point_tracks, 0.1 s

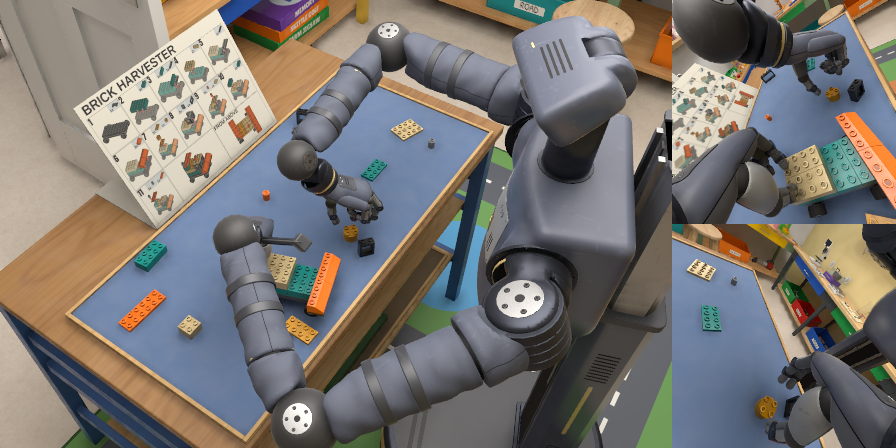R 32 -14 1391, 1 64 76, 98 -14 11, 49, tips 15 15 124, 24 79 125, 6 79 125, -10 40 67, -21 39 60. L -135 69 1285, -1 65 76, -7 76 -65, 10, tips 15 -29 124, 15 -66 125, 7 -44 74, -10 -41 66, -21 -39 59. Base. Camera 1859, 0 -65 -76
0: (351.3, 175.0, 1.299)
1: (334.1, 218.4, 1.387)
2: (367.1, 213.8, 1.395)
3: (0.015, 0.015, 0.124)
4: (0.024, 0.079, 0.125)
5: (0.006, 0.079, 0.125)
6: (-0.010, 0.040, 0.067)
7: (-0.021, 0.039, 0.060)
10: (258.5, 218.1, 1.194)
11: (262.3, 266.1, 1.276)
12: (264.6, 253.4, 1.295)
13: (0.015, -0.029, 0.124)
14: (0.015, -0.066, 0.125)
15: (0.007, -0.044, 0.074)
16: (-0.010, -0.041, 0.066)
17: (-0.021, -0.039, 0.059)
base: (0.000, 0.000, 0.000)

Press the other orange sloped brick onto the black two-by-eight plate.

0: (351.0, 175.2, 1.299)
1: (333.6, 218.6, 1.387)
2: (366.9, 213.9, 1.395)
3: (0.015, 0.014, 0.124)
4: (0.023, 0.078, 0.125)
10: (257.8, 216.6, 1.190)
11: (261.7, 266.7, 1.268)
12: (264.6, 250.5, 1.293)
13: (0.015, -0.022, 0.125)
